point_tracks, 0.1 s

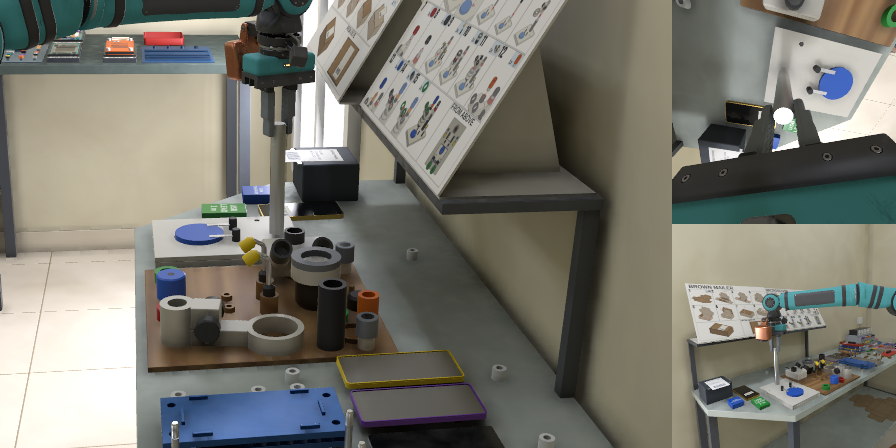R -95 -157 1635, -4 94 35, -80 18 -57, 24. Camera 637, 4 -94 -35
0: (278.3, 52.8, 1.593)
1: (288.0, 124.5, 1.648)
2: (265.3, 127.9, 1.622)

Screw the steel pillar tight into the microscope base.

0: (278.1, 52.6, 1.592)
1: (287.7, 126.3, 1.635)
2: (265.3, 125.7, 1.633)
